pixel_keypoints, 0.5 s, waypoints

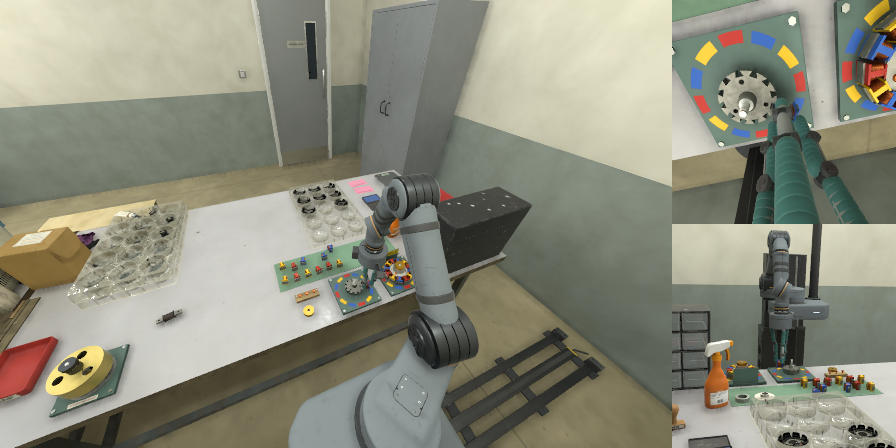R 125 232 897, -2 76 64, 61 -50 61, 22. Base. Camera 820, 0 -77 -64

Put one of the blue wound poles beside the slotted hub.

R534561512528591519531587504 B500500500
